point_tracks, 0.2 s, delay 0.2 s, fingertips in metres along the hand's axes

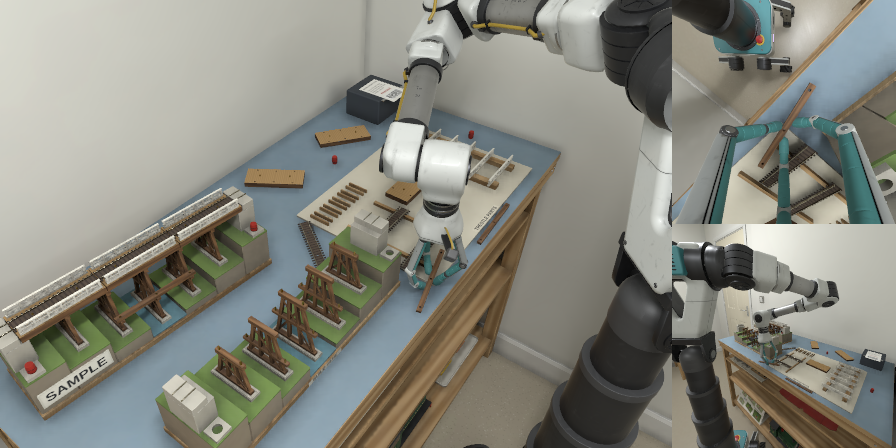R 185 106 1098, 5 67 74, -92 -26 29, 20, tips 0 -9 201, 18 10 200, -17 10 199. Base. Camera 817, 0 -75 -66
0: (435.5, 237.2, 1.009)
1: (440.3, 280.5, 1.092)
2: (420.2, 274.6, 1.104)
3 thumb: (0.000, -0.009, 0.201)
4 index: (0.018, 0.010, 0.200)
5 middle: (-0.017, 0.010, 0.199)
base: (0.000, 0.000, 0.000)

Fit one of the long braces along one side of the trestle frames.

0: (437.3, 224.4, 0.990)
1: (438.5, 268.5, 1.075)
2: (424.8, 264.6, 1.082)
3 thumb: (0.000, -0.001, 0.198)
4 index: (0.021, 0.008, 0.199)
5 middle: (-0.019, 0.006, 0.198)
